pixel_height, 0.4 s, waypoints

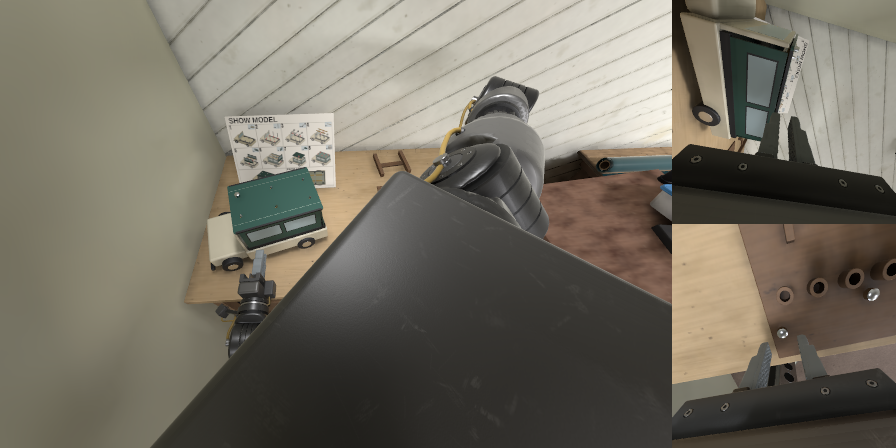R 231 727 300, 1 100 -1, 100 -1 7, 36. L -203 571 261, -7 7 100, -3 -100 6, 13. Base. Head -52 57. Camera 788, 0 84 54, 100 0 0

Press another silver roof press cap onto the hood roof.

R403264055501499500500 L260256216 B500500500 E500500
